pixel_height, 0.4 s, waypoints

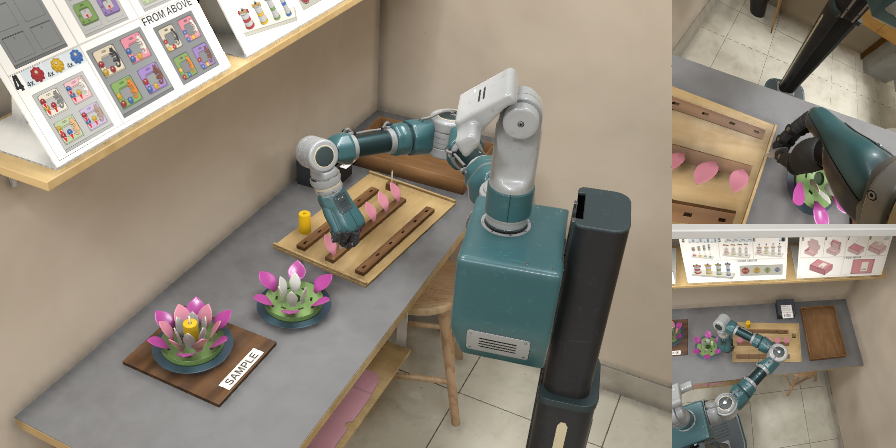R 17 1011 1447, -12 94 31, 68 31 -67, 0, tips 15 39 124, 25 50 125, 7 53 126, -10 43 56, -22 42 51. Base. Camera 1125, 0 56 83, 100 0 0

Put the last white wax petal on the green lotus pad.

R335243114502463500500t501519493i496490495m499491496r500500500l500500500 B500500500
